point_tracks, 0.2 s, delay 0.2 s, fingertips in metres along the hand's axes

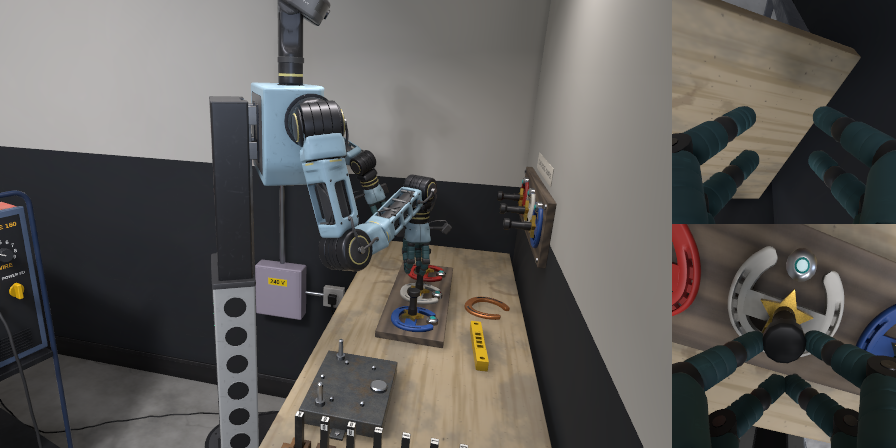R 212 119 1326, -2 95 31, 7 31 -95, 24, tips 19 -20 130, 19 21 130, -19 6 131, -19 -6 131. L 164 -16 1707, 34 84 42, -9 -41 91, 38, tips 19 27 131, 19 -27 131, -19 -27 131, -19 27 131. Base. Camera 609, 3 -95 -30
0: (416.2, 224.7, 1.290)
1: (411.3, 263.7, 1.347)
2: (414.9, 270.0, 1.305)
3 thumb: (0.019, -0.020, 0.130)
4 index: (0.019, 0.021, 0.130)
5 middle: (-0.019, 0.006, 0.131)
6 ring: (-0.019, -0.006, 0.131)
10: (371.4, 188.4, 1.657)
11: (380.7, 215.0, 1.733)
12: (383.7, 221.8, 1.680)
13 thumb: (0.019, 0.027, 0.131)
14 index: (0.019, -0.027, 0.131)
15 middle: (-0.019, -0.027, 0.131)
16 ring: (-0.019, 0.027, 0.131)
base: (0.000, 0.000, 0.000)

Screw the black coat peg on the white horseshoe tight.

0: (416.0, 224.4, 1.290)
1: (410.2, 261.7, 1.359)
2: (415.6, 271.6, 1.294)
3 thumb: (0.019, -0.032, 0.130)
4 index: (0.019, 0.032, 0.130)
5 middle: (-0.019, 0.027, 0.131)
6 ring: (-0.019, -0.027, 0.131)
10: (371.5, 188.4, 1.656)
11: (380.7, 215.0, 1.733)
12: (383.7, 221.8, 1.680)
13 thumb: (0.019, 0.027, 0.130)
15 middle: (-0.019, -0.026, 0.131)
16 ring: (-0.019, 0.026, 0.131)
